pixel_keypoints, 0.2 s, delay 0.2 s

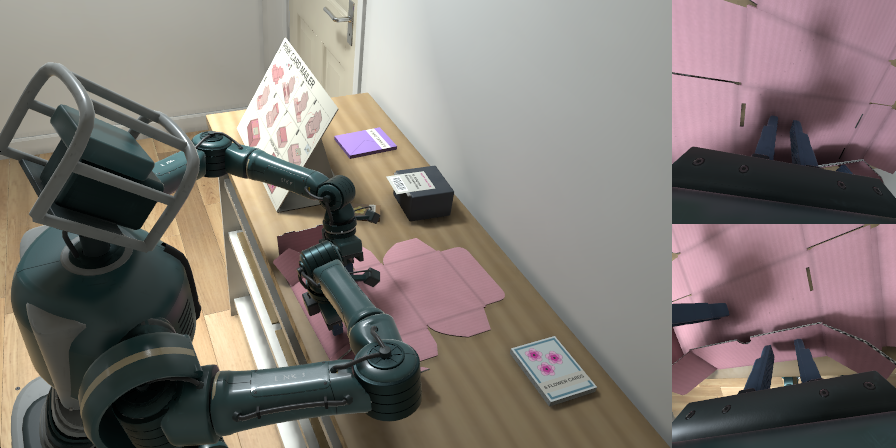R -5 189 1286, 10 60 80, 37 72 -58, 30. L 22 131 1403, 10 93 36, 37 30 -88, 19. Base. Camera 989, 4 -78 -62

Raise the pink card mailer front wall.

R461575464469622459475645461 L504519506513603504505590507 B500500500
